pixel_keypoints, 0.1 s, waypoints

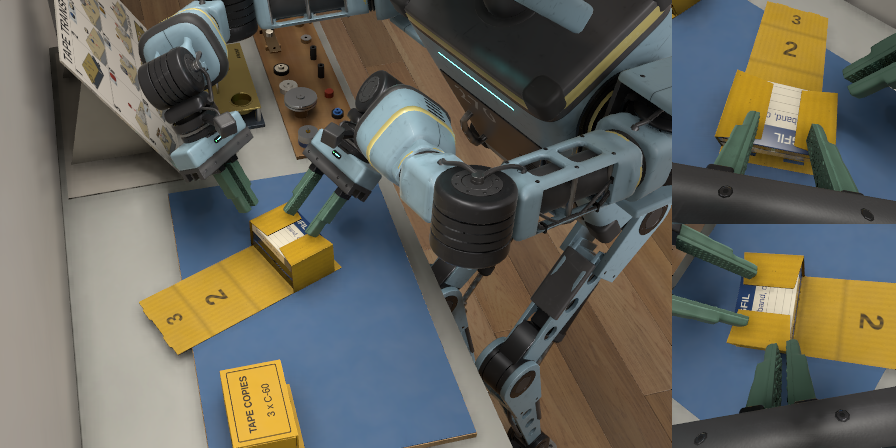R -133 -33 1365, 46 81 37, -56 59 -58, 7. L -48 -10 1369, -58 79 19, -59 -57 57, 46. Base. Camera 1046, 0 -71 -71

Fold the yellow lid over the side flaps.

R355365493400461497386479496 L513398503453476505481516503 B501499500
